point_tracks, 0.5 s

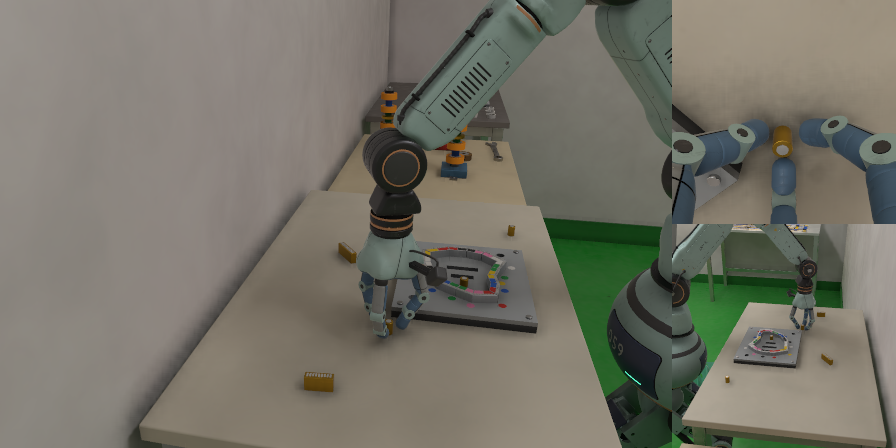R 77 146 822, 0 92 40, -99 6 -12, 25, tips 0 -21 147, 18 10 147, -18 10 147. Base. Camera 484, 0 -92 -40
0: (389.3, 248.3, 0.774)
1: (401.3, 319.0, 0.824)
2: (371.7, 321.4, 0.819)
3: (0.000, -0.021, 0.147)
4: (0.018, 0.010, 0.147)
5: (-0.018, 0.010, 0.147)
base: (0.000, 0.000, 0.000)

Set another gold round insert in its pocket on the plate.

0: (389.3, 248.5, 0.774)
1: (397.1, 319.5, 0.824)
2: (375.6, 321.3, 0.820)
3: (0.000, -0.013, 0.147)
4: (0.013, 0.007, 0.147)
5: (-0.013, 0.007, 0.147)
